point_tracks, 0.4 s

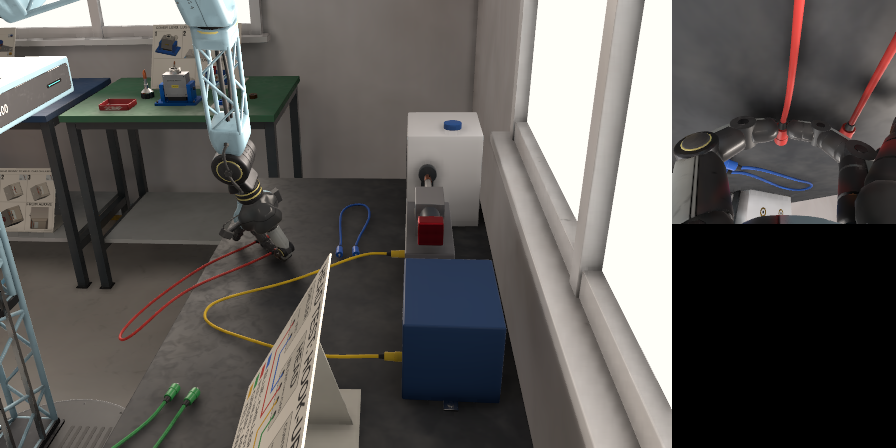R -140 69 1572, 27 74 62, -63 -36 69, 7, tips 0 -18 156, 30 126 155, 0 12 158, -30 126 155. Camera 749, -4 -90 -43
0: (258.3, 214.3, 1.497)
1: (278.8, 254.4, 1.563)
2: (272.2, 249.9, 1.582)
3: (0.000, -0.018, 0.156)
4: (0.030, 0.126, 0.155)
5: (0.000, 0.012, 0.158)
6: (-0.030, 0.126, 0.155)

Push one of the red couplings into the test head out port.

0: (271.4, 201.0, 1.474)
1: (292.5, 237.9, 1.550)
2: (287.4, 234.3, 1.564)
3: (0.000, 0.000, 0.145)
4: (0.030, 0.126, 0.156)
5: (0.000, -0.016, 0.138)
